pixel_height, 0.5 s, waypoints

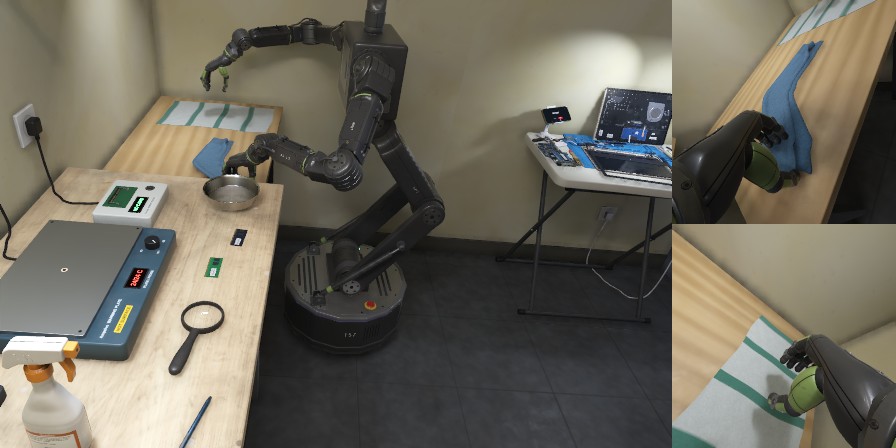R -413 741 2017, 0 100 -1, -100 0 -2, 50, tips 15 15 124, 21 79 125, 4 79 126, -12 80 122, -28 82 109. L -231 858 1488, -8 99 6, 80 10 -59, 51, tips 15 -14 124, 21 -79 126, 4 -80 126, -13 -80 121, -28 -81 109. Base. Camera 876, 5 56 83, 100 -10 0

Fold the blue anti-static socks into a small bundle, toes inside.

R215087134500500500501t500500500i500500500m500500500r500500500l500500500 L241182014500500500477t500494500i500509500m500510500r500508500l500509500 B500500500
